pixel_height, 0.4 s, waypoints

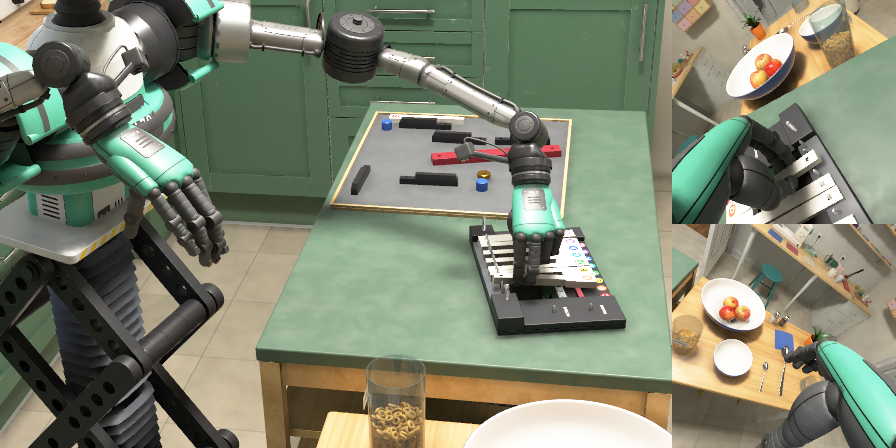R -207 576 1097, 1 100 0, 89 -1 -45, 96, tips 15 -12 123, 21 106 124, 4 106 125, -13 107 122, -28 104 102. L 248 870 1493, -5 100 -3, -2 3 100, 8, tips 15 -35 124, 23 -58 125, 6 -59 125, -10 -43 56, -22 -42 51. Base. Camera 915, -2 46 89, 100 4 0

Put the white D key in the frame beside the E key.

R172236339t500500500 L520273044500499500504t500502501i500497500m500498500r500500500l501501500 B500500500
